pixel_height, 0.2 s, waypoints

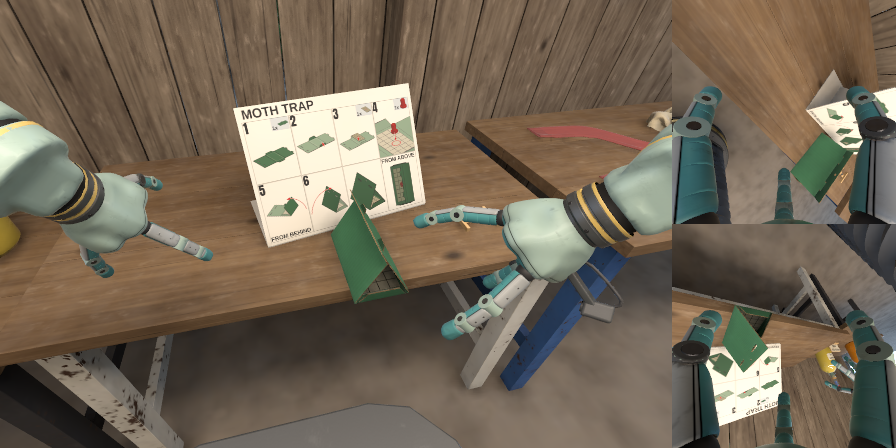R 158 325 284, -57 79 23, -81 -50 -29, 142, tips 0 -82 146, 71 41 147, -71 41 146. L -268 323 359, 1 84 54, -16 -54 83, 142, tips 0 82 146, 71 -41 147, -71 -41 147. Base. Camera 513, 0 64 77, 100 0 0

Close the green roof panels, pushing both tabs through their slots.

done
